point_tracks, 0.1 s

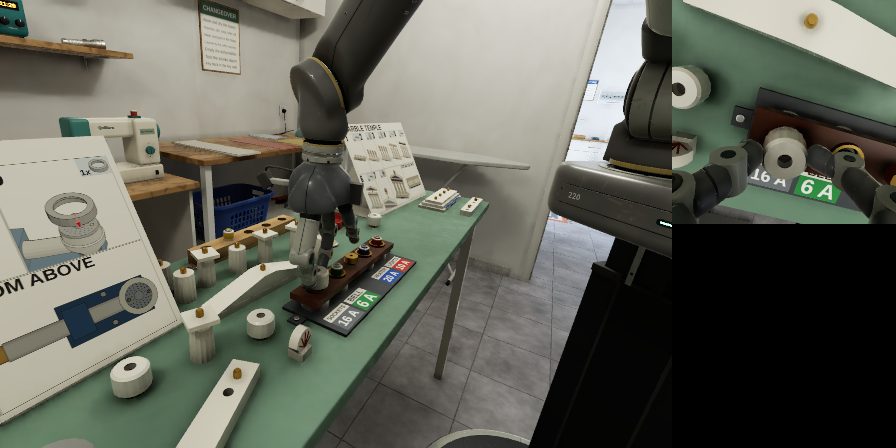R -33 72 569, -7 94 35, 31 -31 90, 34, tips 0 -29 175, 30 126 155, 0 28 177, -30 126 156. Base. Camera 340, 7 -94 -34
0: (319.0, 196.9, 0.527)
1: (308.6, 274.2, 0.544)
2: (320.6, 260.2, 0.593)
3: (0.000, -0.029, 0.175)
4: (0.030, 0.126, 0.155)
5: (0.000, 0.028, 0.177)
6: (-0.030, 0.126, 0.156)
base: (0.000, 0.000, 0.000)

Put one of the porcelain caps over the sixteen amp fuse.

0: (320.0, 196.9, 0.528)
1: (307.2, 270.3, 0.556)
2: (324.8, 263.5, 0.583)
3: (0.000, -0.019, 0.172)
4: (0.030, 0.127, 0.156)
5: (0.000, 0.014, 0.173)
